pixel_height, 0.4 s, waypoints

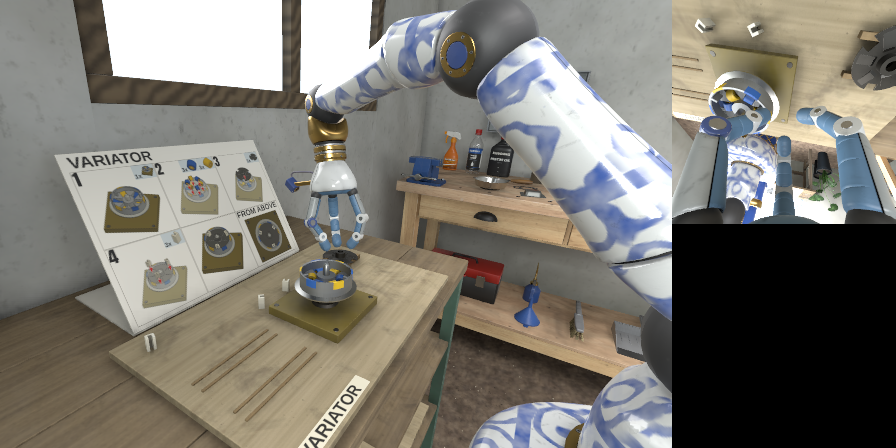R 15 241 606, 13 96 -24, 83 3 56, 35, tips 0 -26 146, 22 12 146, -22 13 147. Base. Camera 356, 1 32 95, 100 -5 0

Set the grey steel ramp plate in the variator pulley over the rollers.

R339238087512425522501t500500500i500500500m500500500 B500500500
